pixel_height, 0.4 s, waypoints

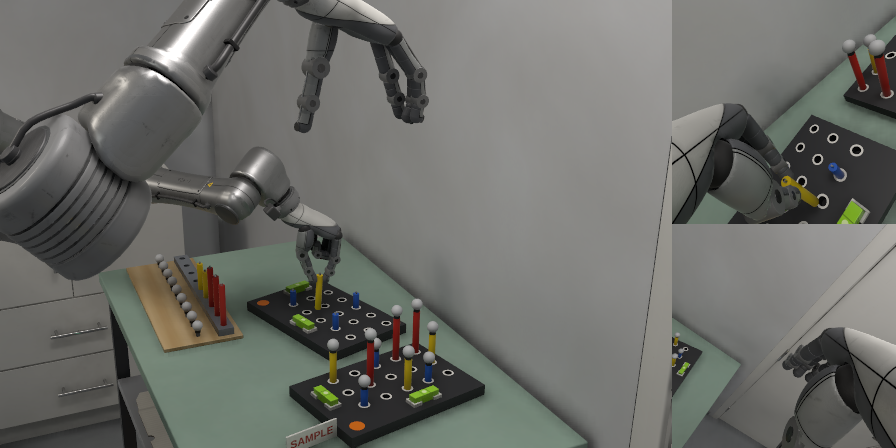R 19 229 939, 0 100 0, 92 0 40, 104, tips 9 -10 133, 25 112 135, 7 113 135, -11 113 131. L -31 680 1518, -1 100 0, -96 -1 -28, 0, tips 17 -38 134, 17 -61 135, 7 -48 68, -12 -47 60. Base. Camera 792, 0 36 93, 100 0 0

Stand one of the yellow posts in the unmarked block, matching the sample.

R352112564 L322282097500500499500t501487496i502513495m500500500r500501500 B500500500
